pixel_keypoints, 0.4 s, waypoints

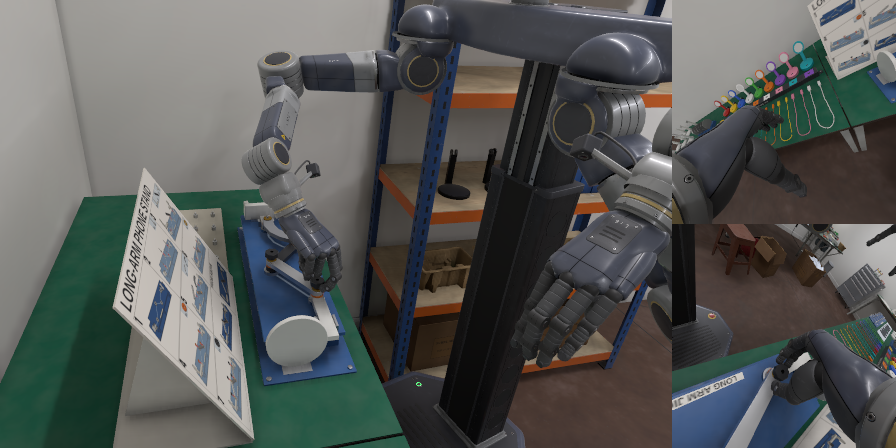R -35 103 906, -7 88 47, 81 32 -49, 27, tips 15 25 124, 24 66 126, 6 68 125, -10 40 58, -22 40 52. L 248 112 536, -6 88 47, 86 -19 47, 96, tips 15 12 123, 21 -106 124, 4 -106 125, -13 -107 122, -28 -104 102. Base. Camera 613, 6 -88 -47

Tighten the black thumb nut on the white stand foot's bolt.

R484496500467581482495580516t500498500i500505500m500502500r500500505l501499505 L754509499 B500500500
